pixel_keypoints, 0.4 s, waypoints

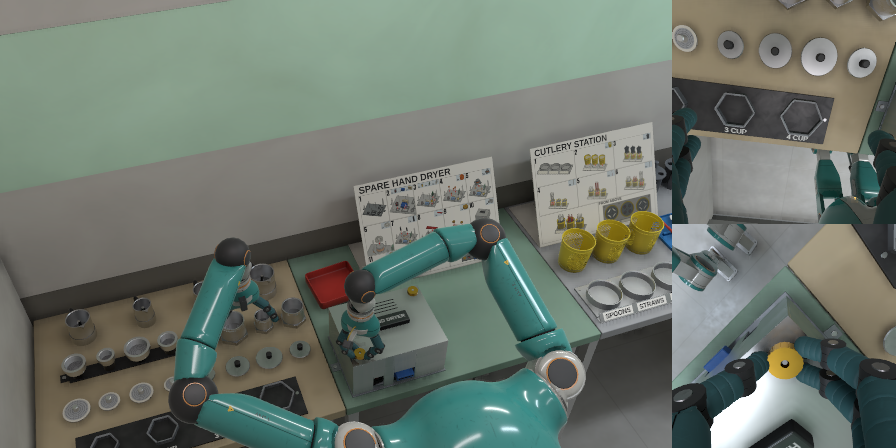R 57 304 1659, 2 73 69, -93 -24 28, 17, tips 0 -19 145, 12 16 146, -12 16 146. L -212 236 1610, 1 74 68, 92 -27 28, 126, tips 0 75 145, 12 -74 147, -12 -74 147. Base. Camera 2346, -1 -74 -68

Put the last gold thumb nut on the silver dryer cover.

R522643500524696499521685502t500511496i500492497m500491497 L402599500 B500500500
